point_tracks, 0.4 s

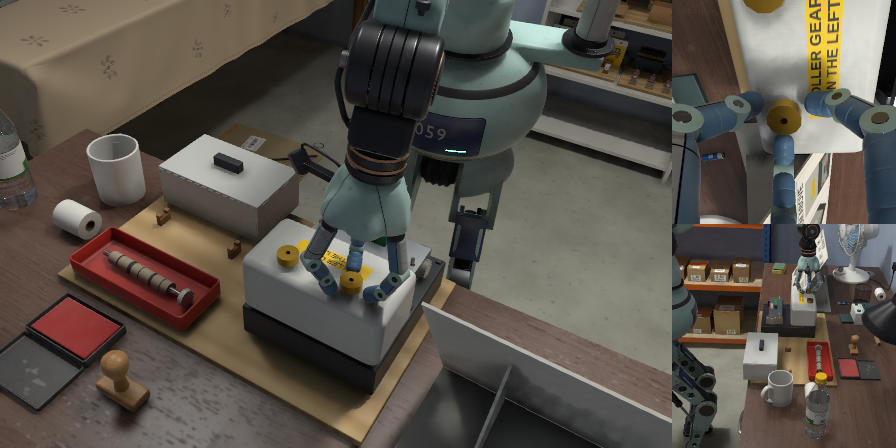R 18 62 674, -13 77 62, 91 -16 39, 35, tips 0 -26 146, 22 13 147, -22 13 147. Base. Camera 648, 5 -76 -65
0: (368.6, 191.9, 0.599)
1: (328.6, 282.8, 0.663)
2: (372.8, 273.1, 0.685)
3: (0.000, -0.026, 0.146)
4: (0.022, 0.013, 0.147)
5: (-0.022, 0.013, 0.147)
base: (0.000, 0.000, 0.000)

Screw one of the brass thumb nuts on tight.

0: (368.7, 191.8, 0.599)
1: (332.6, 281.9, 0.665)
2: (368.9, 274.0, 0.683)
3: (0.000, -0.022, 0.146)
4: (0.017, 0.010, 0.147)
5: (-0.017, 0.011, 0.147)
